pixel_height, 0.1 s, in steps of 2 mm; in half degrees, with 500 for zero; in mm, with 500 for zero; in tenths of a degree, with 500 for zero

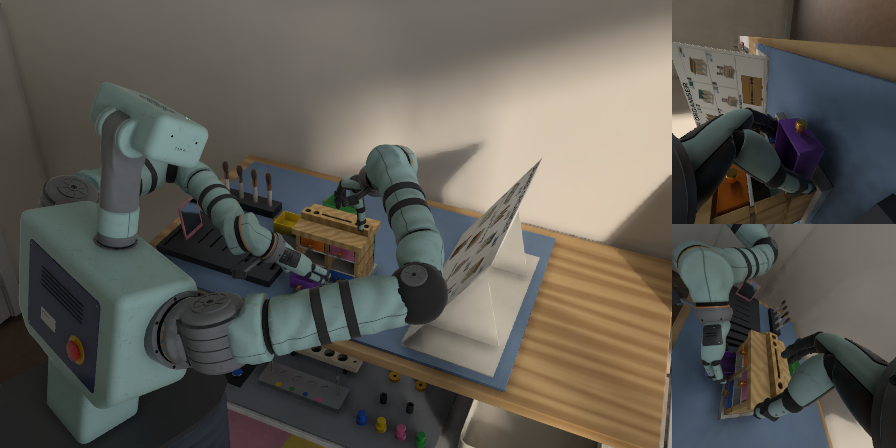R 43 788 1151, -5 100 8, -49 -9 87, 68, tips 13 -1 104, 18 79 105, 3 80 105. L -45 972 1184, 25 78 58, -91 -2 41, 68, tips 13 1 105, 18 -79 105, 3 -80 106. Base. Camera 1799, 1 58 82, 100 -2 0

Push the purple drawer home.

R349214505500500500499t500500500i500500500m500500500 L302279414500500500501t499500500i500500500m500500500 B500500500
